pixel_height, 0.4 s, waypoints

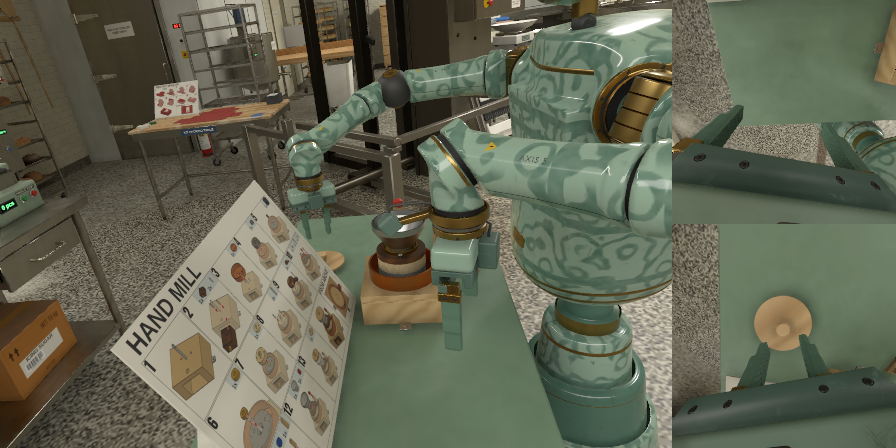R -117 497 1064, 0 100 0, 95 0 31, 42. L 114 379 505, 0 100 0, 40 0 91, 108. Base. Camera 598, -6 41 91, 99 14 0

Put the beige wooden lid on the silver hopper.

R321254033500500500500 L461311219 B500500500
